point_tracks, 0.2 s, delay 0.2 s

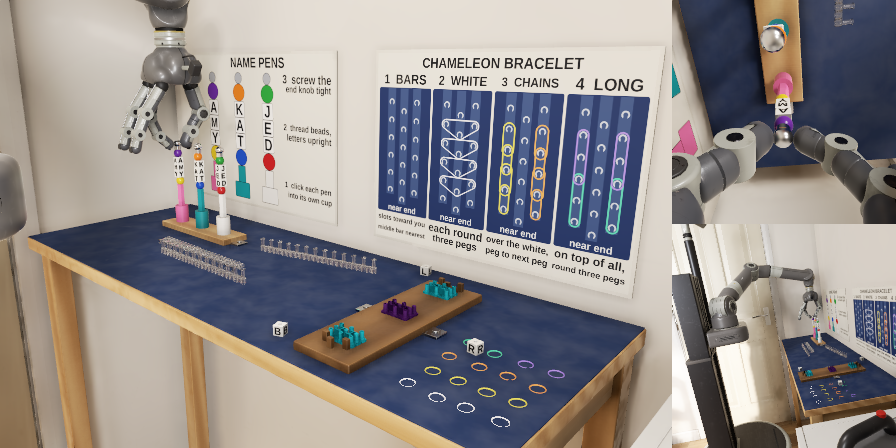R -319 -172 1219, 0 96 26, -78 16 -61, 14, tips 0 -20 176, 30 96 176, 0 17 177, -30 95 177. Base. Camera 336, 0 -97 -26
0: (171.4, 75.3, 1.187)
1: (183.4, 136.3, 1.229)
2: (167.5, 137.7, 1.209)
3: (0.000, -0.020, 0.176)
4: (0.030, 0.096, 0.176)
5: (0.000, 0.017, 0.177)
6: (-0.030, 0.095, 0.177)
base: (0.000, 0.000, 0.000)

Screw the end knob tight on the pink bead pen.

0: (150.9, 48.0, 1.146)
1: (166.8, 111.9, 1.192)
2: (144.2, 113.2, 1.164)
3: (0.000, -0.026, 0.176)
4: (0.030, 0.116, 0.164)
5: (0.000, 0.023, 0.177)
6: (-0.030, 0.120, 0.161)
